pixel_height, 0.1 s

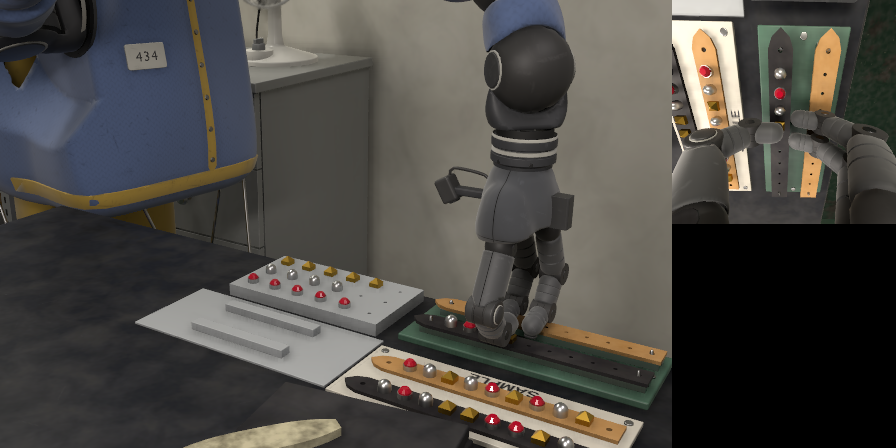R 173 373 744, 0 100 0, 59 0 81, 7, tips 0 -12 151, 15 17 160, -15 17 160. Base. Camera 396, 0 32 95, 100 0 0

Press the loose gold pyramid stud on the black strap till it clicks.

R508344012500500500508t500491509i500500500m500500500 B500500500
